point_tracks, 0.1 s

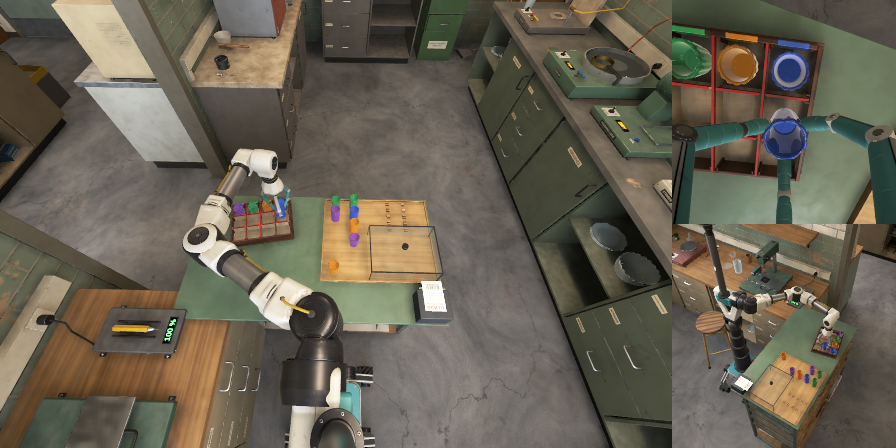R -250 -68 1193, 0 52 85, 97 20 -12, 37, tips 0 -24 199, 23 13 199, -21 13 199. Base. Head -88 58. Camera 1080, 0 -52 -85
0: (273.5, 190.9, 1.091)
1: (272.7, 206.5, 1.197)
2: (284.8, 209.0, 1.189)
3: (0.000, -0.024, 0.199)
4: (0.023, 0.013, 0.199)
5: (-0.021, 0.013, 0.199)
base: (0.000, 0.000, 0.000)
head: (-1.537, 1.013)

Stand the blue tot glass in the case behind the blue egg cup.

0: (274.6, 194.7, 1.111)
1: (275.2, 210.0, 1.216)
2: (284.1, 211.9, 1.211)
3: (0.000, -0.019, 0.198)
4: (0.012, 0.007, 0.196)
5: (-0.012, 0.009, 0.197)
head: (-1.536, 1.013)
